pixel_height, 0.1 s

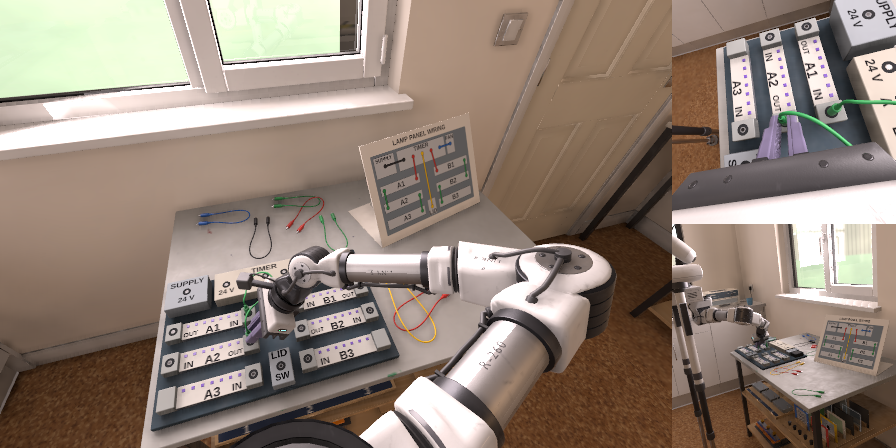R -177 607 302, -59 79 -17, -28 0 96, 10. Base. Camera 673, 0 69 72, 100 0 0

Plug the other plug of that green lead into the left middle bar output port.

R252334058500500500490 B500500500
